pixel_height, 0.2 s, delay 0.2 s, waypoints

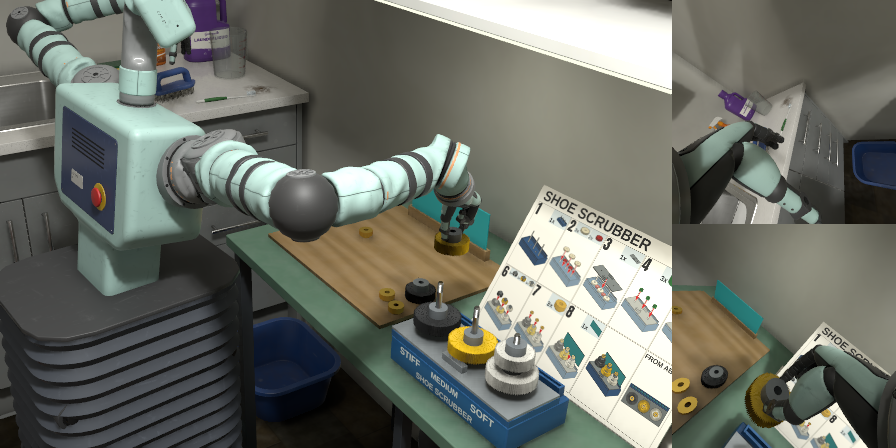R 219 636 1247, -14 98 17, 78 0 63, 15, tips 13 20 104, 12 56 105, 5 37 53. L -369 519 1930, 0 100 0, -19 0 -98, 81, tips 13 10 103, 18 -89 104, 3 -90 105. Base. Camera 862, 1 45 89, 100 -2 0

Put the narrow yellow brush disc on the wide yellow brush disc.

R467244231499495500486t501521494i503481493m500500500 L179055343500500500500
